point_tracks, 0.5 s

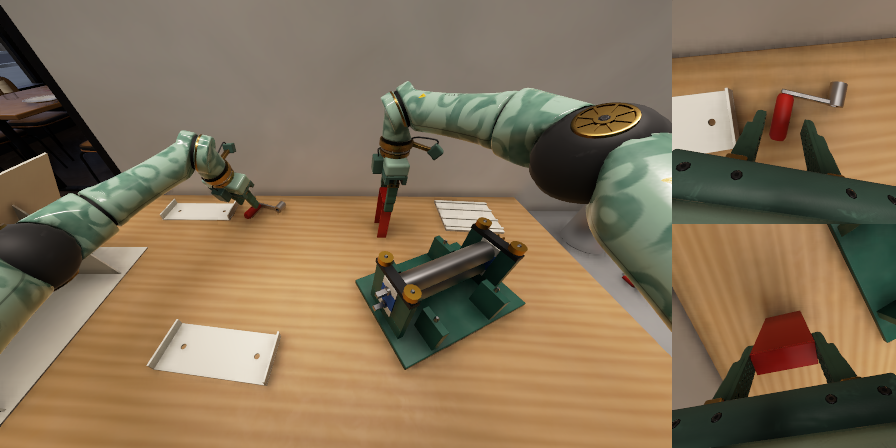R 128 -66 571, 1 74 67, -1 67 -74, 64. L -260 -64 659, 16 41 90, 94 23 -27, 42. Base. Head 1 42. Camera 447, 0 -74 -67
0: (393.2, 152.3, 0.490)
1: (382.8, 188.0, 0.602)
2: (388.1, 207.3, 0.540)
10: (221.6, 176.7, 0.551)
11: (255.4, 203.2, 0.650)
12: (238.0, 199.0, 0.667)
base: (0.000, 0.000, 0.000)
head: (0.012, 0.737)

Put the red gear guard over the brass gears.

0: (413.3, 134.4, 0.462)
1: (399.2, 175.9, 0.571)
2: (407.0, 193.4, 0.514)
10: (221.7, 176.7, 0.551)
11: (255.5, 203.2, 0.650)
12: (238.0, 199.0, 0.667)
